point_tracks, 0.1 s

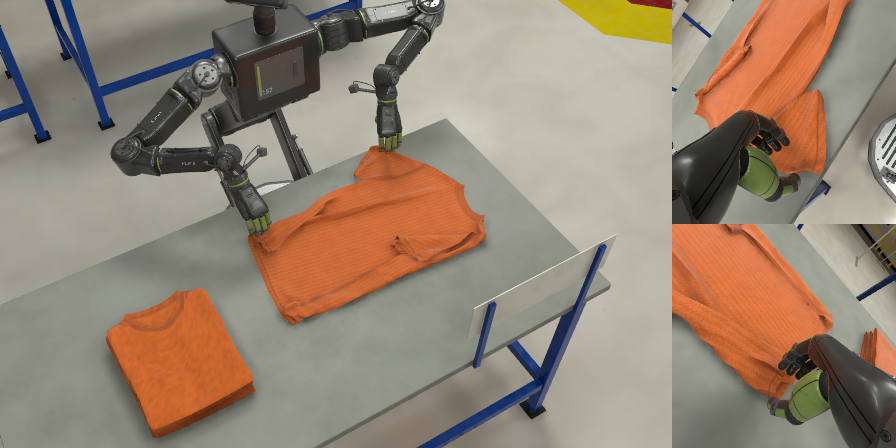R -227 -7 2167, -6 58 82, 64 65 -41, 40, tips 15 20 124, 21 74 125, 4 74 125, -12 75 122, -28 76 109. L 146 -262 2383, 0 48 88, -9 -87 48, 40, tips 15 -19 124, 21 -74 125, 4 -75 125, -13 -75 122, -27 -77 109. Base. Camera 1721, -1 -64 -77
0: (255.3, 195.5, 2.069)
1: (250.3, 214.0, 2.179)
2: (262.7, 227.3, 2.154)
3: (0.015, 0.020, 0.124)
4: (0.021, 0.074, 0.125)
5: (0.004, 0.074, 0.125)
6: (-0.012, 0.075, 0.122)
7: (-0.028, 0.076, 0.109)
10: (383.2, 117.9, 2.277)
11: (379.7, 132.9, 2.397)
12: (382.0, 148.5, 2.368)
13: (0.015, -0.019, 0.124)
14: (0.021, -0.074, 0.125)
15: (0.004, -0.075, 0.125)
16: (-0.013, -0.075, 0.122)
17: (-0.027, -0.077, 0.109)
base: (0.000, 0.000, 0.000)

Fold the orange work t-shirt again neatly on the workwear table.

0: (255.3, 191.9, 2.048)
1: (251.5, 210.7, 2.159)
2: (262.6, 224.8, 2.132)
4: (0.021, 0.073, 0.125)
5: (0.004, 0.075, 0.125)
10: (385.0, 113.8, 2.255)
11: (381.4, 131.0, 2.373)
12: (384.1, 146.5, 2.340)
14: (0.021, -0.075, 0.125)
17: (-0.027, -0.078, 0.109)
